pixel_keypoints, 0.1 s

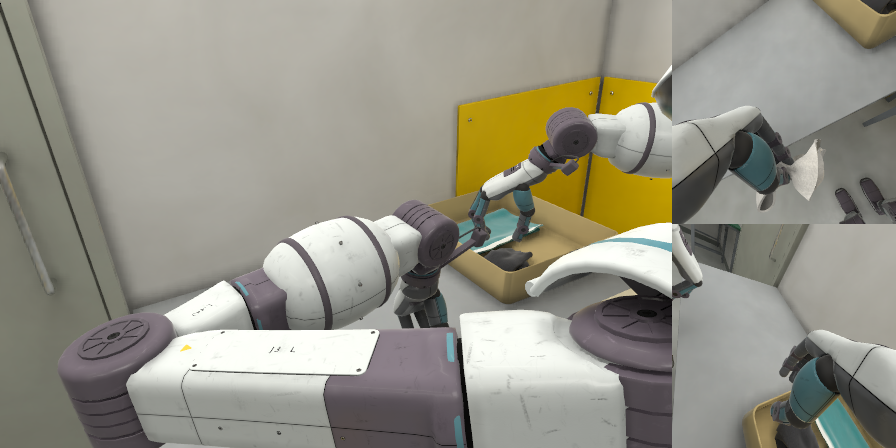R 368 19 1087, 8 90 43, -93 -8 35, 46, tips 21 25 153, 30 91 155, 6 91 154. L 176 235 855, 31 95 -2, 38 -15 -91, 0, tips 15 -42 153, 30 -59 154, 7 -65 155. Base. Camera 704, -8 -90 -44

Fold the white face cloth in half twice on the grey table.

R667436500678513501650509499t500499500i500500500m500500500 L577601500601699503597698497t511464485i498519490m500513493 B500500500
